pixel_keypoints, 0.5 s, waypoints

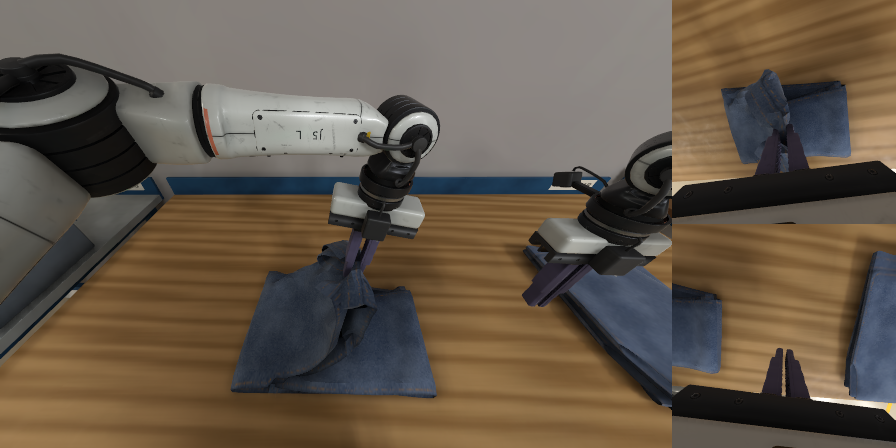R 363 133 406, 0 76 64, 100 3 -4, 6. L 33 86 422, -17 75 64, 98 18 5, 11. Base. Head 0 40. Camera 505, 0 -77 -64

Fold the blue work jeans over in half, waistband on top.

R744540500689607500707608500 L560533587546594572534591573 B500500500
